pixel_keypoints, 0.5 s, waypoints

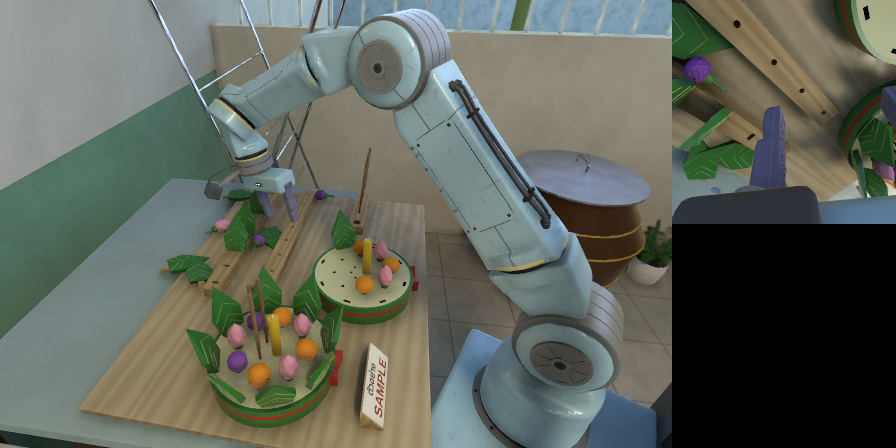R -131 -27 758, 22 85 47, 76 15 -63, 62. Base. Camera 547, 1 -83 -56

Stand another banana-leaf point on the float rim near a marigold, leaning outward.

R393383605382462564417467611 B500500500
